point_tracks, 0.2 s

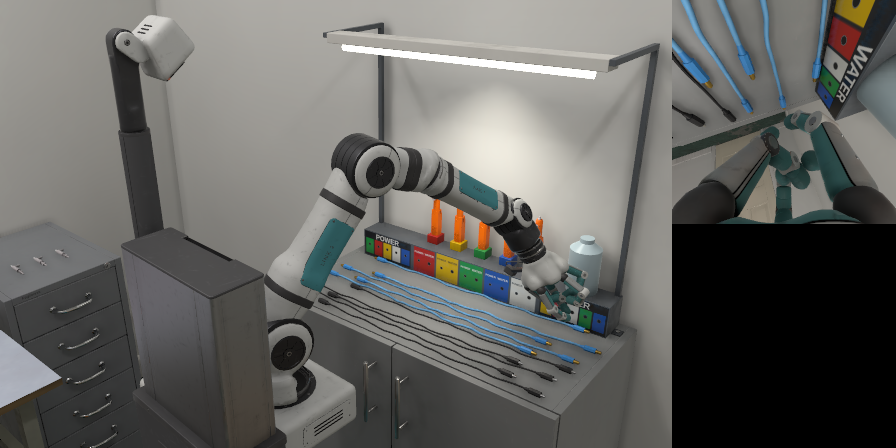R 509 192 1499, 54 82 18, 79 -42 -44, 39, tips 0 28 100, 13 -4 147, 16 22 108, -16 22 108, -13 -4 146. Base. Camera 875, -3 -92 -39
0: (540.0, 266.2, 1.477)
1: (553.8, 315.2, 1.512)
2: (579.1, 305.5, 1.486)
3: (0.000, 0.028, 0.100)
4: (0.013, -0.004, 0.147)
5: (0.016, 0.022, 0.108)
6: (-0.016, 0.022, 0.108)
7: (-0.013, -0.004, 0.146)
base: (0.000, 0.000, 0.000)

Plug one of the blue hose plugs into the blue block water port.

0: (548.3, 268.7, 1.487)
1: (560.2, 319.4, 1.516)
2: (585.3, 312.7, 1.481)
4: (0.012, -0.004, 0.146)
5: (0.016, 0.022, 0.109)
